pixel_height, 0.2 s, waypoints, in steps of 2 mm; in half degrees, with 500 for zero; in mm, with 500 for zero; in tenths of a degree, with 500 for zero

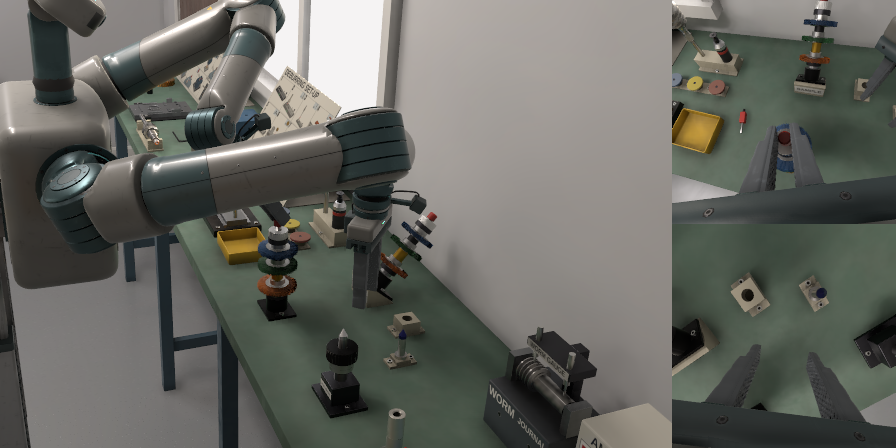R 93 772 1338, 0 100 0, -34 0 -94, 62. L -80 667 1441, 44 80 41, 67 0 -74, 17. Base. Camera 1730, 2 43 90, 100 -5 0

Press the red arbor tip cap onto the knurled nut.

R364292479500500500500 L277218528500500500483 B500500500
